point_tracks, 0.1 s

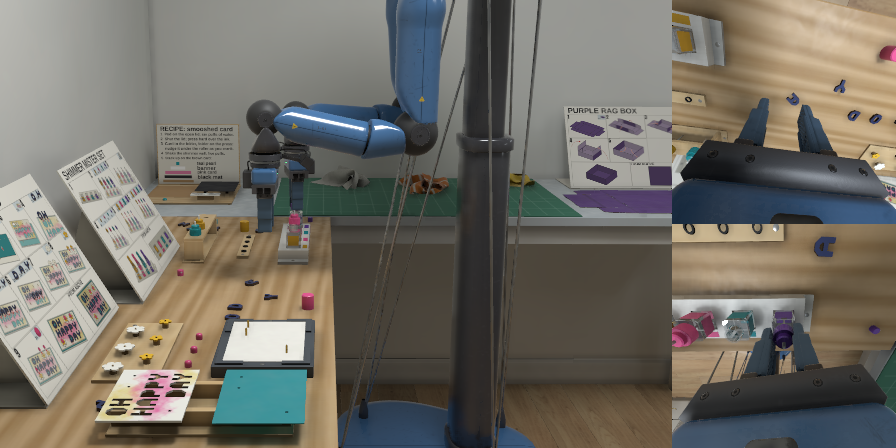R -102 -52 2115, -1 97 24, -19 -23 95, 26. L -148 -1 1748, -1 97 24, 0 24 -97, 40. Base. Camera 536, 1 -97 -23
0: (295.0, 156.2, 2.087)
1: (296.6, 204.5, 2.093)
2: (294.0, 200.8, 2.137)
10: (264.2, 166.7, 1.720)
11: (263.8, 226.1, 1.719)
12: (266.1, 219.4, 1.778)
base: (0.000, 0.000, 0.000)

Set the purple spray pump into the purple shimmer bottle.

0: (295.0, 156.6, 2.088)
1: (293.8, 204.7, 2.096)
2: (296.7, 201.4, 2.135)
10: (264.0, 166.7, 1.720)
11: (263.6, 226.1, 1.719)
12: (266.0, 219.4, 1.778)
